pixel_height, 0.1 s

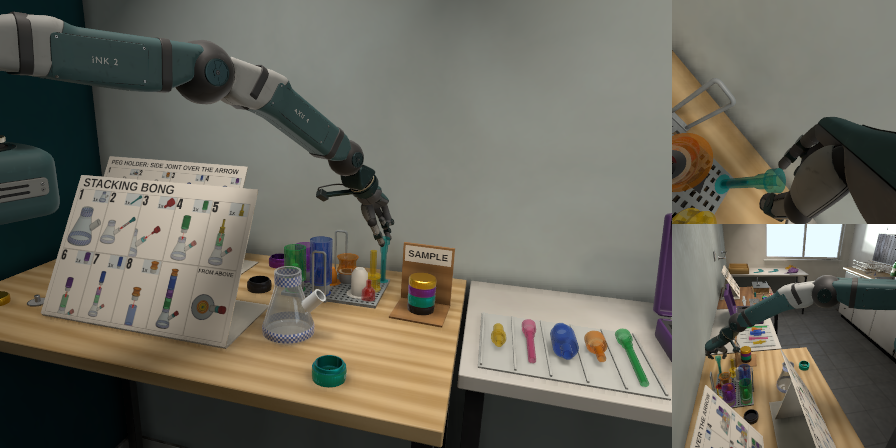R 120 350 1128, 31 94 -14, 40 0 92, 21, tips 15 22 124, 15 72 125, 6 43 75. Base. Camera 466, 0 27 96, 100 -2 0

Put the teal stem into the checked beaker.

R383237117500500500499t500502500i500498500m500500500 B500500500
